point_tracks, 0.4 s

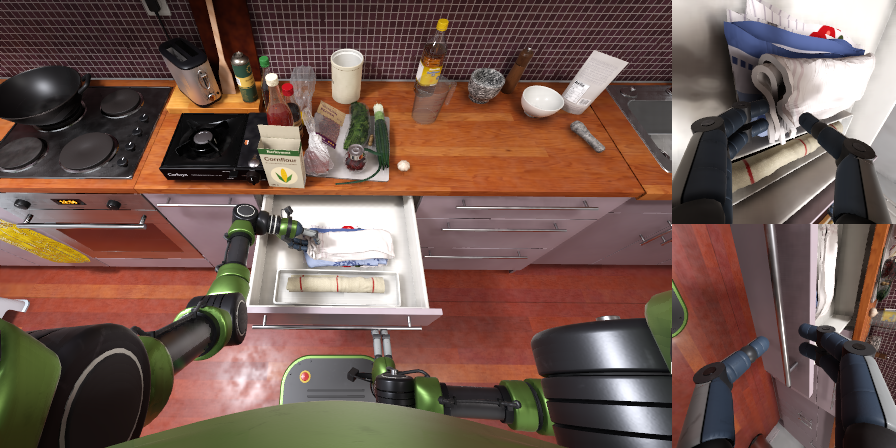R 112 314 775, 1 -34 94, 1 -94 -34, 32, tips 0 -25 146, 12 24 147, -12 24 147. L -86 65 981, 55 42 72, 84 -26 -48, 33, tips 0 25 145, 12 -24 146, -12 -24 146. Base. Head 0 60. Camera 1682, 0 -50 -87
0: (383.7, 378.9, 0.663)
1: (376.5, 348.6, 0.784)
2: (377.7, 332.8, 0.766)
3: (0.000, -0.025, 0.146)
4: (0.012, 0.024, 0.147)
5: (-0.012, 0.024, 0.147)
10: (285.6, 227.5, 0.895)
11: (315.8, 240.4, 0.969)
12: (303.4, 244.0, 0.994)
13: (0.000, 0.025, 0.145)
14: (0.012, -0.024, 0.146)
15: (-0.012, -0.024, 0.146)
base: (0.000, 0.000, 0.000)
head: (-0.001, 1.050)

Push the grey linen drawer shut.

0: (383.8, 378.9, 0.663)
1: (376.6, 348.6, 0.784)
2: (377.8, 332.8, 0.766)
10: (278.5, 226.5, 0.889)
11: (308.4, 240.0, 0.965)
12: (296.0, 243.4, 0.989)
head: (0.001, 1.049)
